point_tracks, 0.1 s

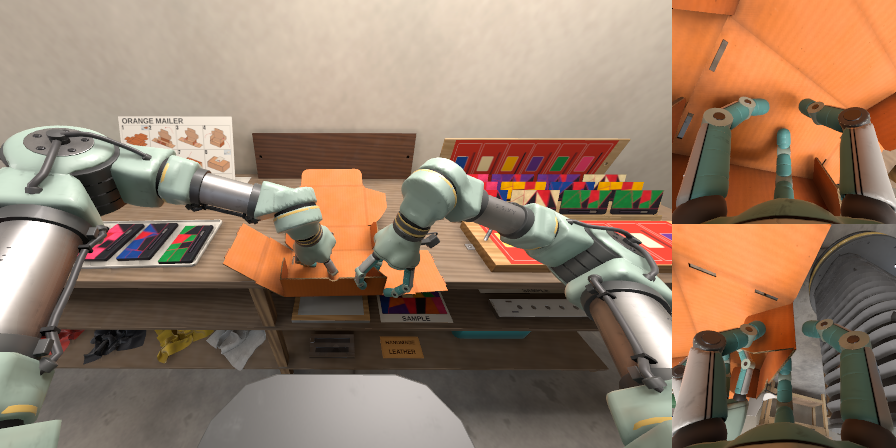R 87 124 489, -27 75 60, -14 59 -80, 48, tips 0 -32 147, 28 16 147, -27 17 146. L -32 97 580, 16 50 85, 37 -83 42, 39, tips 0 28 146, 24 -14 146, -24 -14 146. Base. Head 0 37. Camera 452, 0 -79 -61
0: (399.2, 241.3, 0.417)
1: (374.7, 268.1, 0.516)
2: (374.8, 292.9, 0.462)
3: (0.000, -0.032, 0.147)
4: (0.028, 0.016, 0.147)
5: (-0.027, 0.017, 0.146)
10: (311.4, 239.9, 0.478)
11: (327.1, 250.2, 0.593)
12: (318.1, 270.8, 0.568)
13: (0.000, 0.028, 0.146)
14: (0.024, -0.014, 0.146)
15: (-0.024, -0.014, 0.146)
base: (0.000, 0.000, 0.000)
head: (0.000, 0.650)

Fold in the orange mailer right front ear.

0: (388.9, 242.7, 0.414)
1: (369.5, 271.4, 0.512)
2: (362.6, 294.1, 0.457)
3: (0.000, -0.033, 0.147)
5: (-0.029, 0.015, 0.147)
10: (311.7, 244.6, 0.485)
11: (328.3, 251.7, 0.602)
12: (316.8, 277.9, 0.569)
14: (0.022, -0.026, 0.148)
15: (-0.036, -0.027, 0.150)
head: (-0.001, 0.650)
